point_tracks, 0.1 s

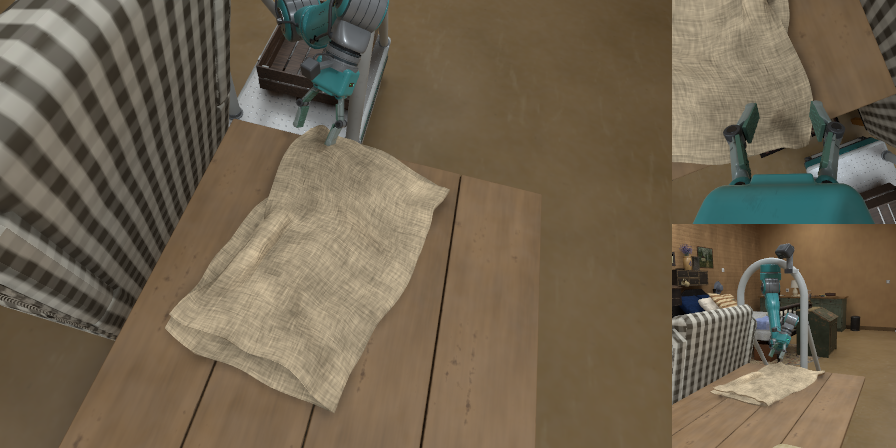R -41 -185 736, -36 79 49, -82 -52 24, 66. Camera 1463, 4 -45 -89
0: (336.3, 69.7, 0.677)
1: (331.8, 140.0, 0.726)
2: (297.0, 119.8, 0.746)

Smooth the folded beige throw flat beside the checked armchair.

0: (337.0, 69.6, 0.676)
1: (331.8, 139.9, 0.726)
2: (297.1, 119.4, 0.745)
